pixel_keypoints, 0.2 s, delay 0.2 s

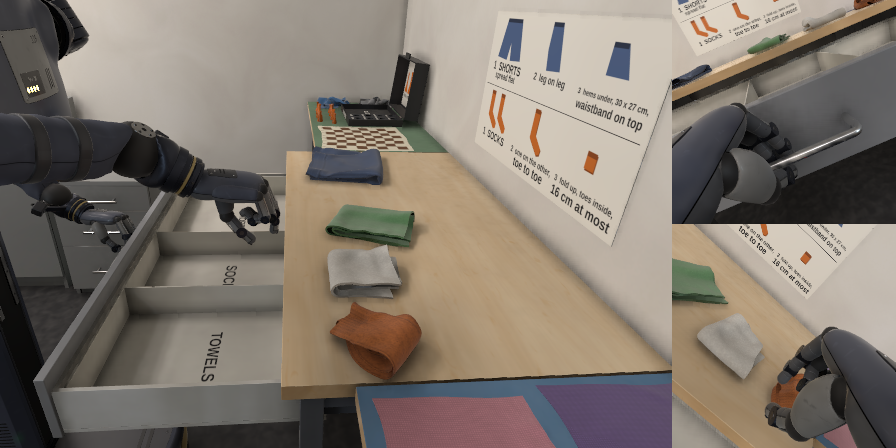R -119 11 706, 29 81 52, 91 -40 12, 12, tips 15 28 124, 15 66 126, 7 43 74, -10 40 66, -22 39 60. L -531 70 1116, 42 90 11, -91 41 11, 0, tips 16 -44 122, 22 -59 126, 4 -49 122, -13 -51 122, -28 -56 109. Base. Camera 624, 4 -89 -45

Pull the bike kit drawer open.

R394411500417514500433504499t500500501i500500500m500500500r500500500l501500499 L267474499281545501297533498t499518502i499492500m500481503r500487500l500488500 B500500500
